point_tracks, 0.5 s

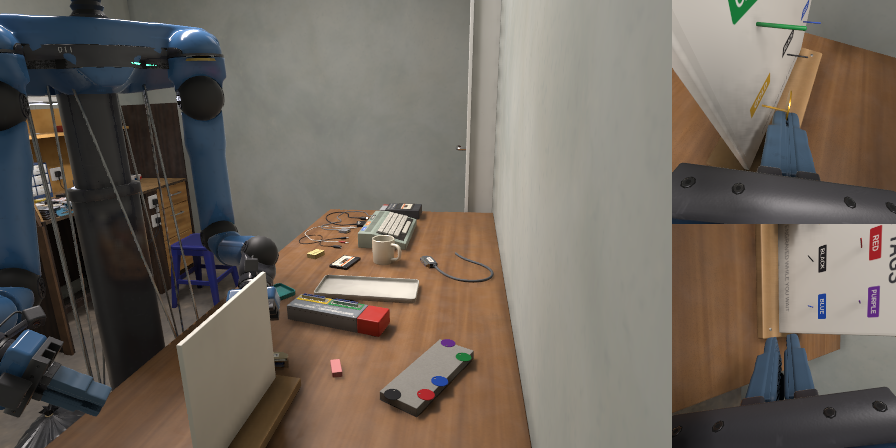R -329 240 619, 83 47 29, 54 -81 -23, 9. L -160 230 811, 1 76 -66, -99 9 10, 1. Camera 521, -5 -96 -27
0: (4.1, 364.8, 0.584)
1: (91.1, 405.8, 0.623)
2: (99.9, 390.7, 0.616)
10: (253.5, 294.0, 0.890)
11: (240.4, 351.7, 0.812)
12: (251.7, 350.9, 0.810)

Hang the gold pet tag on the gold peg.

0: (4.0, 364.9, 0.584)
1: (90.9, 406.1, 0.622)
2: (100.0, 390.6, 0.616)
10: (258.0, 294.7, 0.887)
11: (245.5, 352.6, 0.810)
12: (256.4, 351.9, 0.808)
